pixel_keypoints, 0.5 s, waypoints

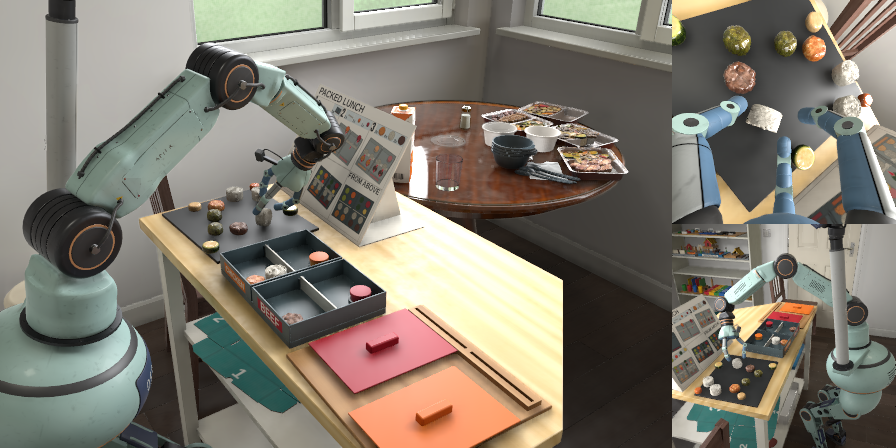R -166 -56 1633, -56 59 58, 40 -42 82, 56, tips 0 -54 147, 23 13 147, -23 13 147. Base. Camera 752, 0 -89 -45

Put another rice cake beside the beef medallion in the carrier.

R458433511427487510437471507t500500500i500500501m500500500 B500500500
